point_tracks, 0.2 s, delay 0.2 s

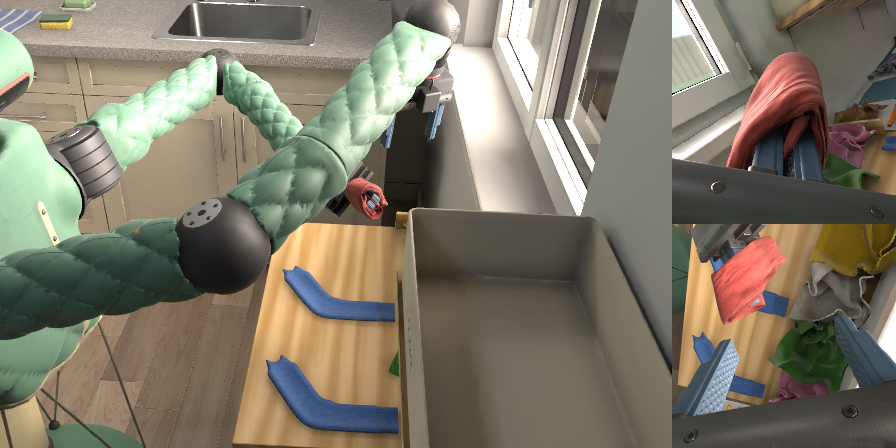R 127 -156 1217, -10 73 68, 90 -22 37, 80. L 64 -45 1298, 51 32 -80, -62 78 -8, 4. Camera 933, 3 -83 -56
0: (419.8, 74.5, 1.135)
1: (382.4, 139.0, 1.198)
2: (431.4, 129.4, 1.235)
10: (336.8, 181.7, 1.395)
11: (365.3, 203.9, 1.297)
12: (373.1, 194.0, 1.299)

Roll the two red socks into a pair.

0: (419.9, 74.6, 1.135)
1: (382.4, 139.0, 1.198)
2: (431.4, 129.4, 1.235)
10: (336.3, 181.4, 1.394)
11: (365.4, 202.9, 1.296)
12: (372.1, 194.4, 1.298)
